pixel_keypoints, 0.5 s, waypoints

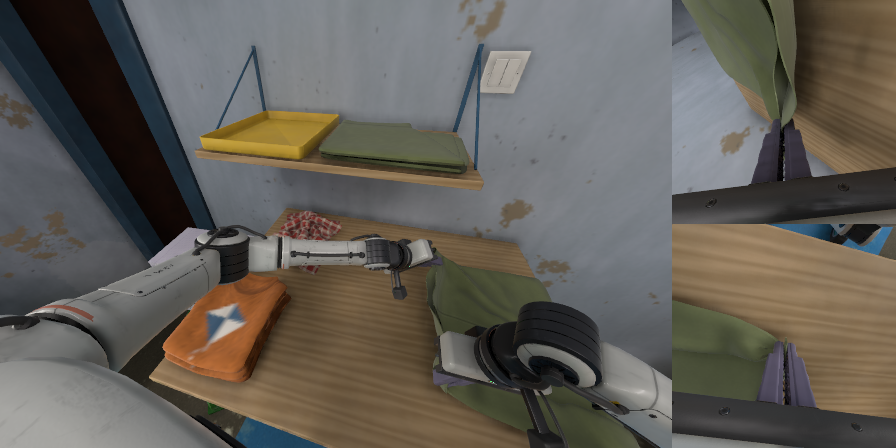R 201 291 423, -9 66 75, -97 -22 8, 3. L 288 109 645, 78 17 60, -61 44 66, 3. Base. Head 26 37. Camera 1382, 0 -80 -61

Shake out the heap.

R649721475617740480607735480 L582555486602563488612558478 B502500515 E499499
